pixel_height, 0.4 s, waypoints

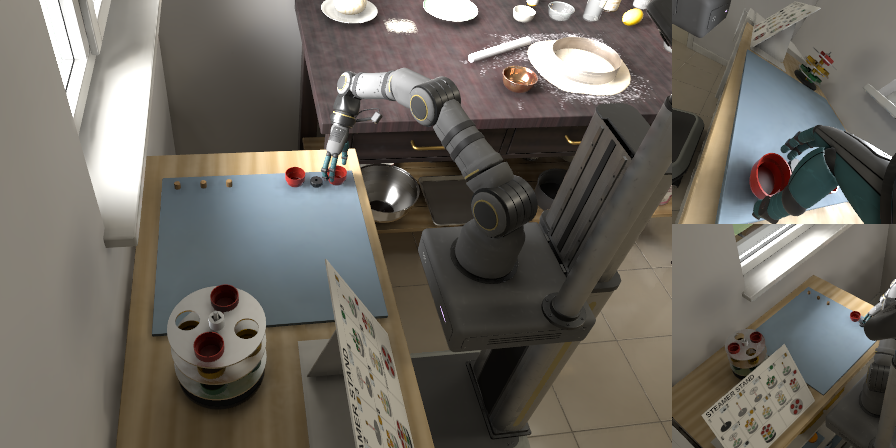R 83 1046 1205, 8 100 -4, -48 0 -88, 64, tips 12 1 104, 18 78 105, 3 78 105. Base. Camera 1095, 5 72 69, 100 -8 0

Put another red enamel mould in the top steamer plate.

R337170044500500500500t500501500i500500500m500500500 B500500500
